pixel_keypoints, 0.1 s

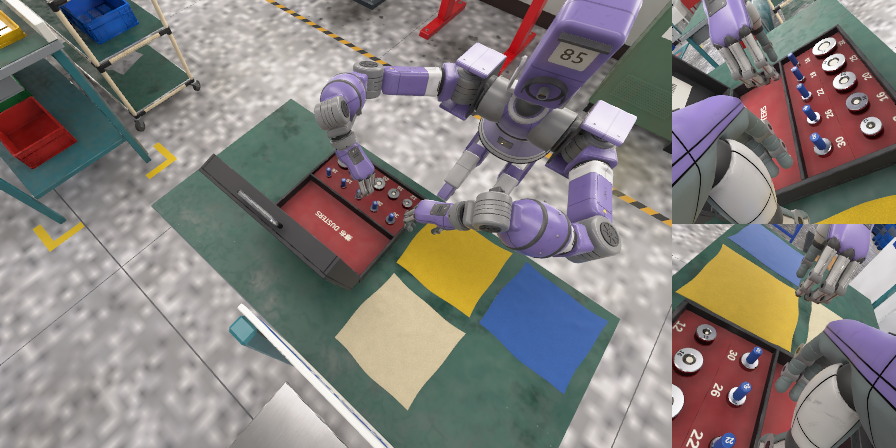R 69 -119 928, 0 45 89, 63 69 -35, 40, tips 15 19 124, 21 74 125, 4 75 125, -12 75 122. L 236 4 854, 1 45 90, 86 45 -24, 40, tips 15 -19 125, 21 -74 126, 4 -74 125, -12 -75 122. Base. Camera 919, -1 -45 -89

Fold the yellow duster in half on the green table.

R526398500515426502531448498t500500500i500500500m500500500r500500500 L599467500598510499576492501t500499500i500500500m500500500r500500500 B499534501
